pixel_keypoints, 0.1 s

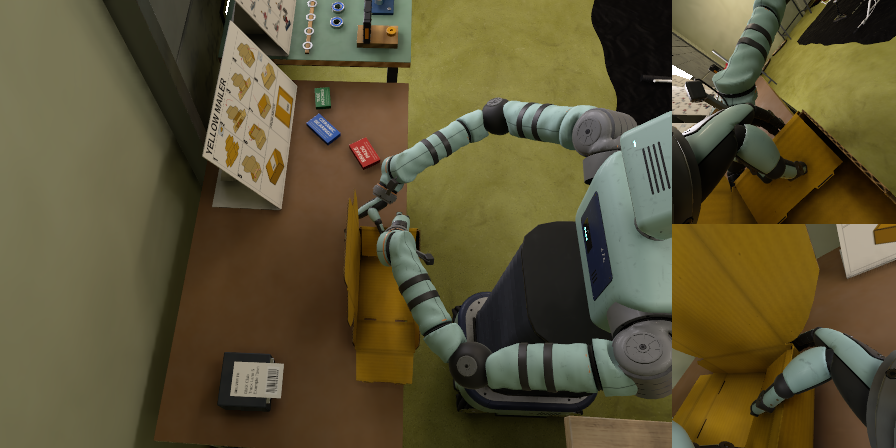R 78 44 1430, 6 99 -13, -93 11 36, 81, tips 15 -9 102, 18 89 104, 4 90 105. L 164 31 1420, 4 37 93, -12 92 -37, 48, tips 13 -10 104, 18 -71 105, 3 -71 105. Base. Camera 2183, -4 -42 -90

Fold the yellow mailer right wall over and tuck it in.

R526454499548520499510526499t495503500i500499500m500500500 L565491508562528511563510502t502473494i500518498m500510498 B500500500
